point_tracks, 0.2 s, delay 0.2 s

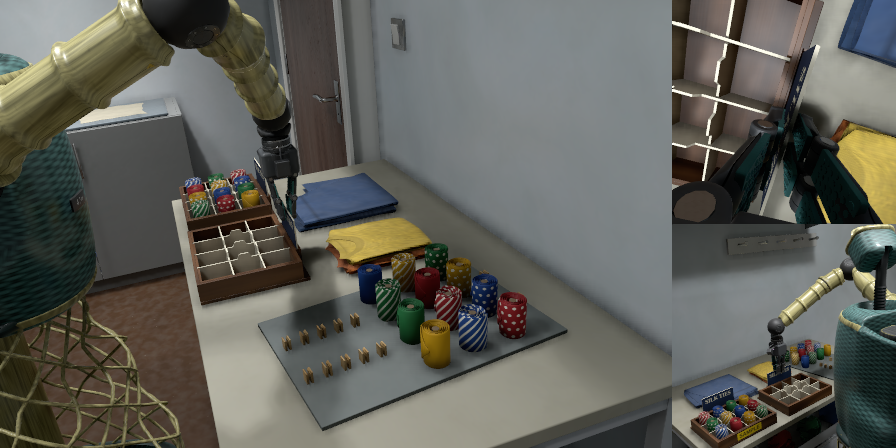R -117 -34 1360, 10 91 39, 95 -20 23, 12. Base. Camera 630, -9 -91 -41
0: (277.7, 158.9, 1.312)
1: (278.1, 209.6, 1.356)
2: (291.5, 206.9, 1.363)
base: (0.000, 0.000, 0.000)

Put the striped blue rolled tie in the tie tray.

0: (277.8, 149.5, 1.299)
1: (278.3, 201.0, 1.343)
2: (291.8, 198.3, 1.350)
